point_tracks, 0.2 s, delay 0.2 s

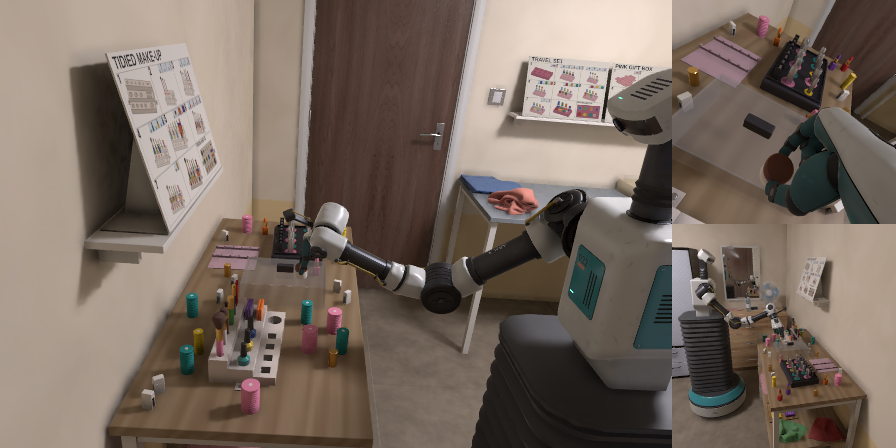R -94 116 1309, -33 87 36, -5 -39 92, 17, tips 15 24 124, 15 68 125, 7 45 63, -10 42 56, -22 41 51. Base. Camera 751, 8 -92 -39
0: (314.7, 227.3, 1.266)
1: (300.9, 268.1, 1.292)
2: (301.1, 261.7, 1.326)
3: (0.015, 0.024, 0.124)
4: (0.015, 0.068, 0.125)
5: (0.007, 0.045, 0.063)
6: (-0.010, 0.042, 0.056)
7: (-0.022, 0.041, 0.051)
base: (0.000, 0.000, 0.000)

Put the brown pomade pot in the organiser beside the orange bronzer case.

0: (294.3, 246.3, 1.195)
1: (281.0, 288.8, 1.222)
2: (279.9, 284.5, 1.242)
3: (0.015, 0.035, 0.122)
4: (0.017, 0.057, 0.122)
6: (-0.010, 0.043, 0.056)
7: (-0.021, 0.042, 0.050)
